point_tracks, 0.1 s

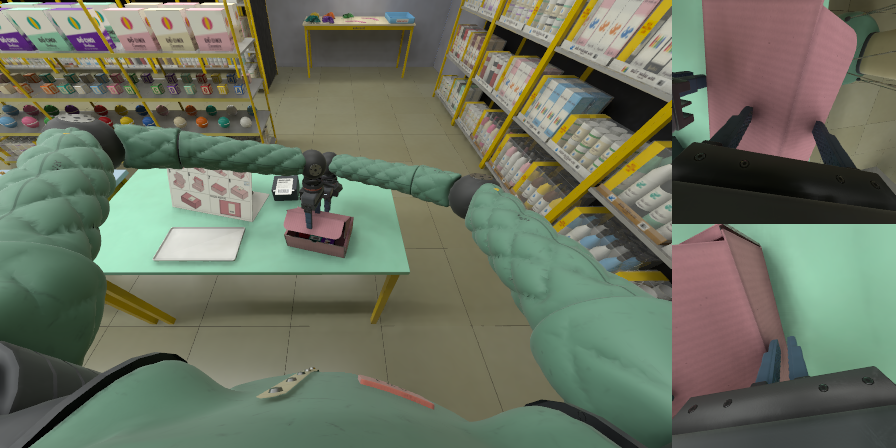R -37 -65 982, -6 79 61, 24 -58 78, 12. L -82 -23 825, -4 77 63, -24 61 -76, 84. Base. Head 6 50. Camera 792, 0 -63 -77
0: (327.4, 183.5, 0.909)
1: (325.5, 210.1, 0.969)
2: (327.4, 206.3, 0.994)
10: (312.0, 188.2, 0.748)
11: (308.0, 225.3, 0.785)
12: (317.1, 208.7, 0.864)
base: (0.000, 0.000, 0.000)
head: (0.103, 0.871)

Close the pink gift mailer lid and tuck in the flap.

0: (326.6, 184.2, 0.909)
1: (324.8, 210.5, 0.971)
2: (326.5, 207.0, 0.994)
10: (312.1, 188.3, 0.749)
11: (308.1, 225.4, 0.785)
12: (317.1, 208.8, 0.864)
